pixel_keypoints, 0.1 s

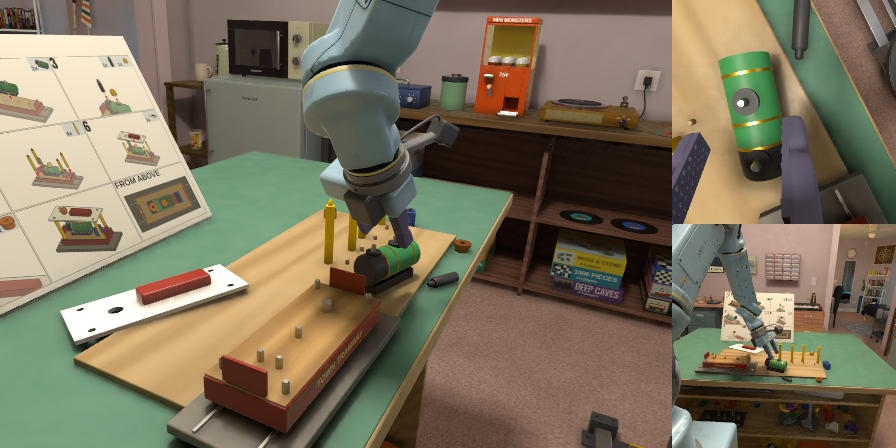R 73 13 569, 32 70 64, 72 27 -64, 48. Camera 295, 4 -93 -36

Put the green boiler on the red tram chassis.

R536428527541531523587557525
